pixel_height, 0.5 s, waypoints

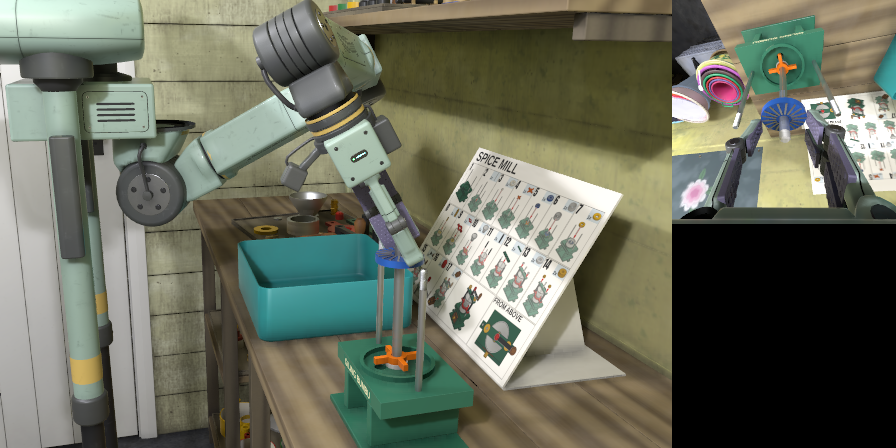R 78 213 741, 48 87 8, -12 -3 99, 55. Base. Camera 448, 0 25 97, 100 -1 0

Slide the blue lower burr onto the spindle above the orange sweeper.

R399317140500500500490 B500500500
